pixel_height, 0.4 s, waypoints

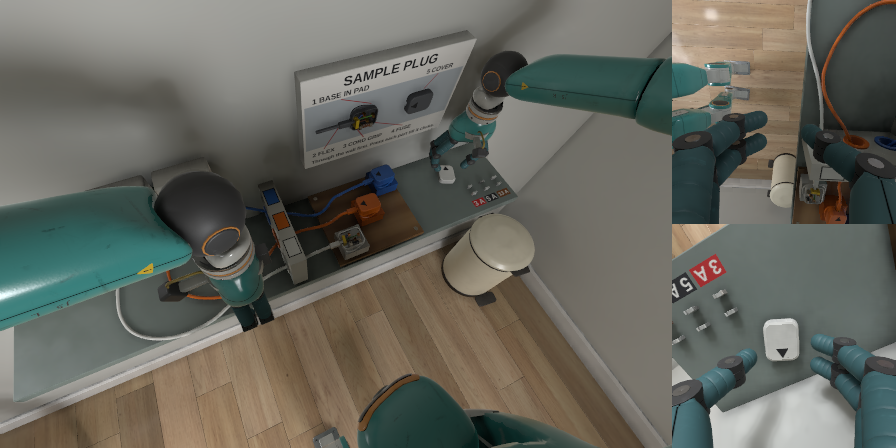R 299 584 489, -2 100 0, -100 -2 -1, 48, tips 0 -33 145, 12 32 147, -12 32 147. L -100 479 139, 1 100 -1, -40 1 92, 30, tips 0 24 146, 12 -23 146, -12 -23 146. Base. Camera 633, 4 88 48, 100 -5 0

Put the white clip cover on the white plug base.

R446171014501499498499t500501501i500500500m500500500 L251294153500500500501t500500500i500500500m500500500 B500500500
